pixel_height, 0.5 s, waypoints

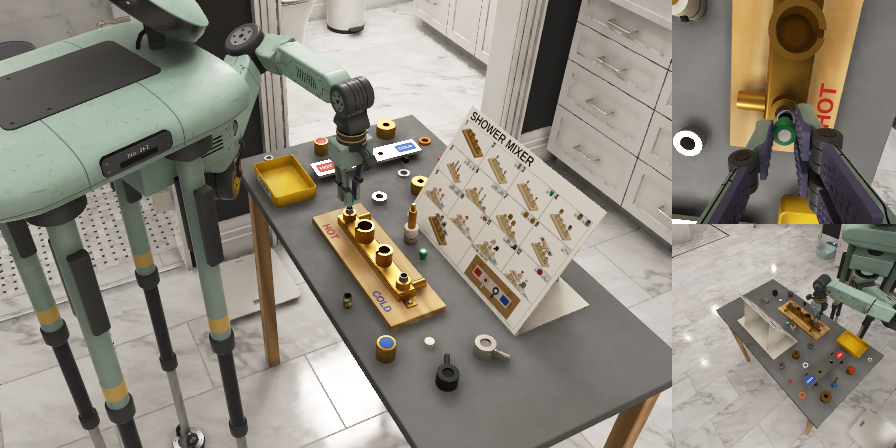R 32 911 1196, 0 100 0, -84 0 -54, 16. Base. Camera 1022, 0 64 77, 100 0 0

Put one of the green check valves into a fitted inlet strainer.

R349195105500500500497 B500500500
